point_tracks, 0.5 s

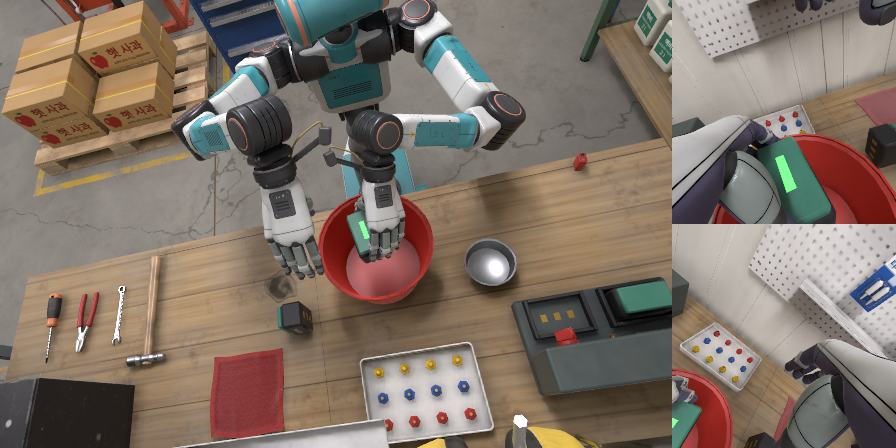R -40 28 693, 22 41 89, 12 89 -44, 93, tips 15 -10 122, 21 103 119, 4 105 123, -13 105 119, -28 101 98. L 64 20 833, -13 47 87, -29 -86 42, 93, tips 15 8 122, 21 -103 119, 4 -101 123, -13 -104 119, -28 -97 101. Camera 1001, -22 -41 -89
0: (290.1, 208.9, 0.587)
1: (309.0, 210.7, 0.718)
2: (315.5, 269.9, 0.668)
3: (0.015, -0.010, 0.122)
4: (0.021, 0.103, 0.119)
5: (0.004, 0.105, 0.123)
6: (-0.013, 0.105, 0.119)
7: (-0.028, 0.101, 0.098)
10: (378.9, 202.5, 0.729)
11: (357.5, 209.5, 0.857)
12: (374.8, 256.6, 0.809)
13: (0.015, 0.008, 0.122)
14: (0.021, -0.103, 0.119)
15: (0.004, -0.101, 0.123)
16: (-0.013, -0.104, 0.119)
17: (-0.028, -0.097, 0.101)

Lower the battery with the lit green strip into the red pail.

0: (289.9, 208.7, 0.587)
1: (308.9, 210.6, 0.718)
2: (315.4, 269.8, 0.668)
10: (385.0, 222.4, 0.809)
11: (365.4, 228.2, 0.935)
12: (379.8, 267.3, 0.892)
13: (0.015, -0.033, 0.120)
14: (0.020, -0.078, 0.123)
15: (0.006, -0.093, 0.124)
16: (-0.012, -0.098, 0.120)
